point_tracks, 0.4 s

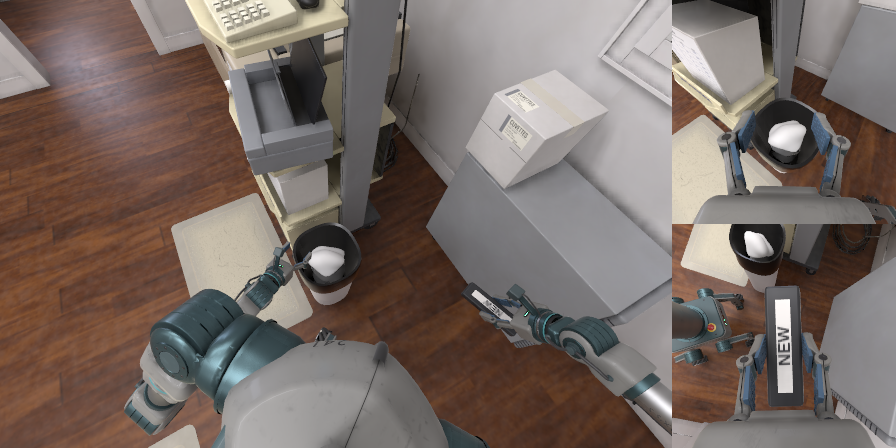R 393 211 766, -29 0 96, 70 -68 22, 44. L -126 90 1025, 42 -51 75, 89 40 -23, 72. Base. Camera 1682, 0 -48 -88
0: (536.8, 322.4, 0.652)
1: (484.8, 317.0, 0.760)
2: (499.9, 298.1, 0.773)
10: (276.9, 272.7, 0.936)
11: (309.2, 255.8, 1.015)
12: (285.5, 244.2, 1.036)
base: (0.000, 0.000, 0.000)

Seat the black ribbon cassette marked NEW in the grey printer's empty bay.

0: (536.9, 322.3, 0.652)
1: (486.5, 314.8, 0.761)
2: (498.3, 300.0, 0.772)
10: (277.0, 272.7, 0.936)
11: (309.3, 255.8, 1.015)
12: (285.6, 244.1, 1.036)
base: (-0.031, 0.046, -0.016)
